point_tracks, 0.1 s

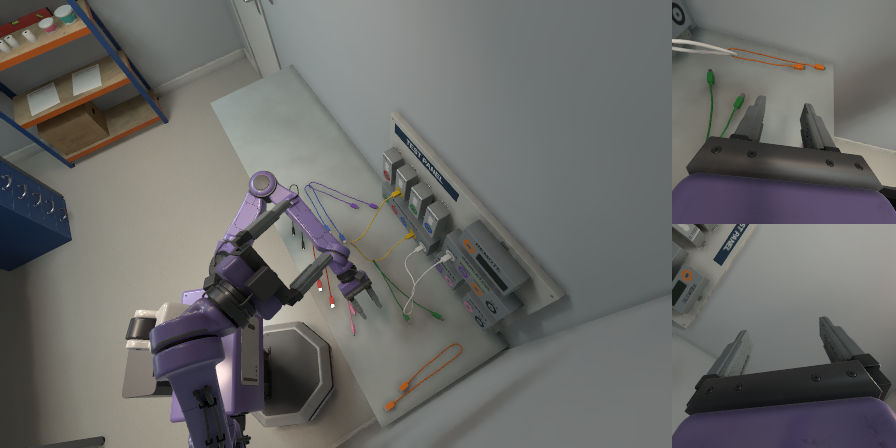R -50 17 504, 64 -64 42, -57 -76 -30, 94. L 111 275 1085, 53 84 11, -82 55 -17, 50. Base. Camera 1235, -12 -45 -89
0: (240.9, 293.1, 0.454)
1: (323.7, 262.0, 0.522)
2: (277.8, 204.6, 0.487)
10: (349.8, 277.8, 1.072)
11: (360.7, 314.8, 1.080)
12: (378.1, 302.0, 1.091)
base: (0.000, 0.000, 0.000)

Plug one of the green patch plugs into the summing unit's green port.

0: (241.2, 292.9, 0.454)
1: (323.9, 261.8, 0.522)
2: (278.0, 204.4, 0.487)
10: (366.7, 277.2, 1.113)
11: (371.9, 314.4, 1.117)
12: (390.7, 305.2, 1.123)
